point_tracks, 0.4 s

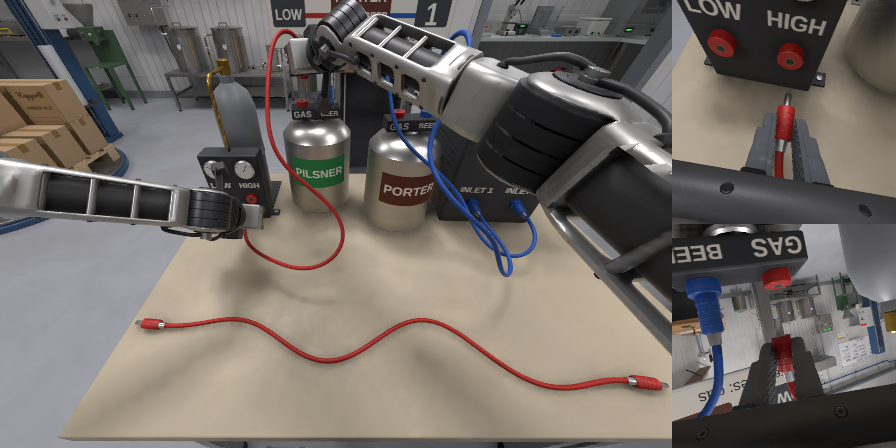R -69 -334 529, -39 -31 87, -91 28 -31, 16. L -211 -12 579, -8 4 100, 99 6 8, 16. Base. Head 1 42. Camera 448, 0 -75 -67
0: (322.1, 52.2, 0.425)
1: (311.2, 68.3, 0.535)
2: (295.2, 69.7, 0.523)
10: (228.3, 214.3, 0.460)
11: (253.9, 218.4, 0.581)
12: (238.3, 217.5, 0.578)
base: (0.000, 0.000, 0.000)
head: (0.011, 0.729)

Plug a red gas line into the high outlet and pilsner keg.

0: (320.5, 56.9, 0.441)
1: (307.4, 71.0, 0.548)
2: (298.8, 71.8, 0.542)
10: (230.2, 210.8, 0.470)
11: (252.0, 215.3, 0.591)
12: (243.5, 214.7, 0.589)
head: (0.009, 0.728)
